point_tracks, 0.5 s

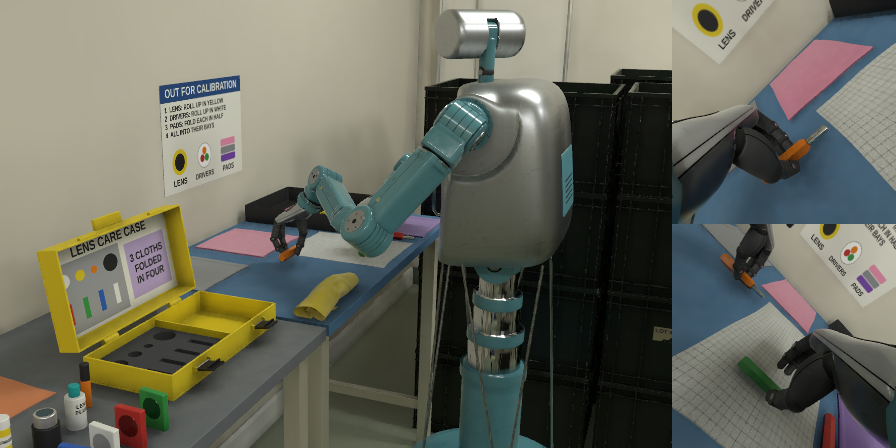R 94 32 2177, -1 97 26, -93 -10 35, 35, tips 15 22 124, 21 72 125, 4 72 125. L -119 67 2062, 0 97 26, 93 9 -35, 18, tips 15 -29 124, 21 -62 126, 4 -63 125. Base. Camera 1462, 1 -97 -26
0: (369.6, 192.7, 2.146)
1: (378.1, 235.7, 2.168)
2: (359.5, 233.6, 2.187)
3: (0.015, 0.022, 0.124)
4: (0.021, 0.072, 0.125)
5: (0.004, 0.072, 0.125)
10: (289.2, 204.4, 2.031)
11: (296.5, 249.3, 2.055)
12: (283.4, 247.7, 2.069)
13: (0.015, -0.029, 0.124)
14: (0.021, -0.062, 0.126)
15: (0.004, -0.063, 0.125)
base: (0.000, 0.000, 0.000)

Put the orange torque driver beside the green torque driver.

0: (374.1, 184.9, 2.171)
1: (383.2, 227.1, 2.196)
2: (363.3, 225.9, 2.207)
3: (0.015, 0.021, 0.124)
5: (0.004, 0.073, 0.125)
10: (293.6, 197.4, 2.036)
11: (298.3, 241.9, 2.062)
12: (290.3, 241.0, 2.071)
13: (0.016, -0.045, 0.120)
14: (0.020, -0.051, 0.122)
15: (0.004, -0.059, 0.124)
